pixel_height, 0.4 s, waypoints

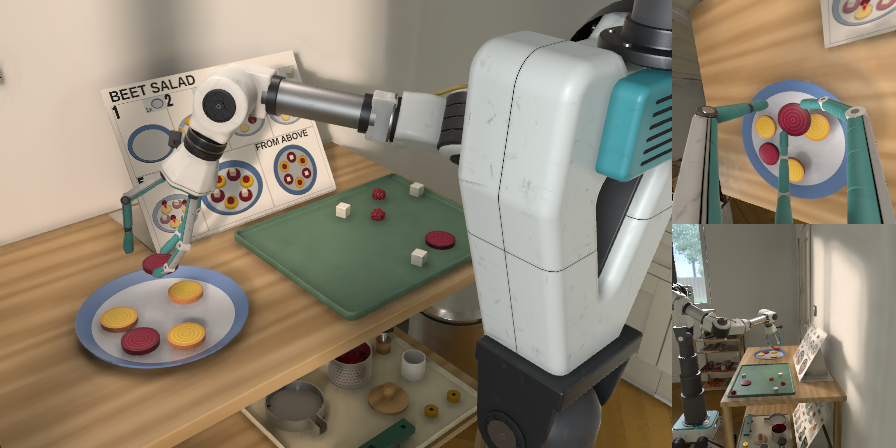R -277 608 965, -45 89 -2, 89 45 2, 57, tips 0 -34 199, 31 17 200, -30 17 199. Base. Camera 686, 1 49 87, 100 -2 0

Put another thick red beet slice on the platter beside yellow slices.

R131284033500493501485t500500500i486498498m512498498 B500500500
